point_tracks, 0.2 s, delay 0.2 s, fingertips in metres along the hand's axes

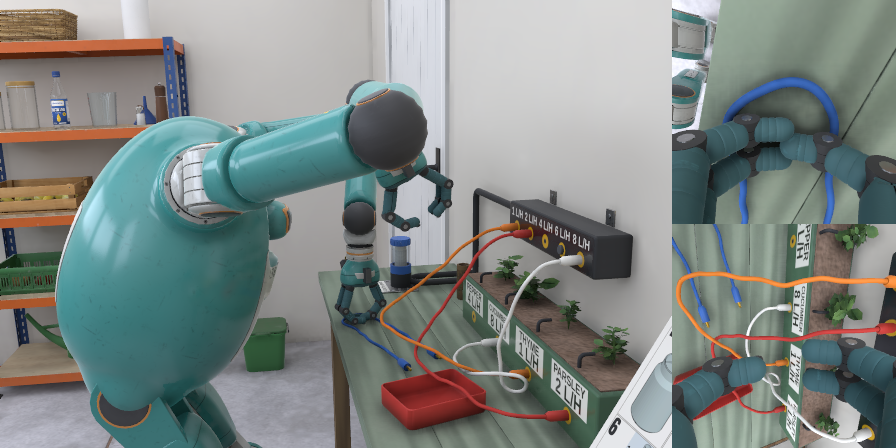R 160 -6 1115, 46 82 34, 85 -52 9, 24, tips 0 -21 130, 12 20 131, -12 20 131. L 55 219 1402, 2 98 18, 92 -9 39, 0, tips 0 6 128, 12 -2 129, -12 -1 129. Base. Camera 497, -3 -98 -20
0: (397.0, 161.2, 1.073)
1: (415.6, 225.9, 1.113)
2: (436.6, 213.0, 1.116)
3 thumb: (0.000, -0.021, 0.130)
4 index: (0.012, 0.020, 0.131)
5 middle: (-0.012, 0.020, 0.131)
10: (359.2, 269.4, 1.381)
11: (364.1, 321.4, 1.406)
12: (355.9, 322.8, 1.399)
13 thumb: (0.000, 0.006, 0.128)
14 index: (0.012, -0.002, 0.129)
15 middle: (-0.012, -0.001, 0.129)
base: (0.000, 0.000, 0.000)

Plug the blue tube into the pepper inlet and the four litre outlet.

0: (397.1, 161.0, 1.074)
1: (415.8, 225.7, 1.113)
2: (436.6, 212.9, 1.117)
5 middle: (-0.012, 0.021, 0.131)
10: (357.0, 263.4, 1.436)
11: (361.8, 313.6, 1.461)
12: (353.8, 314.8, 1.454)
13 thumb: (0.000, 0.004, 0.127)
14 index: (0.012, 0.000, 0.128)
15 middle: (-0.012, 0.001, 0.128)
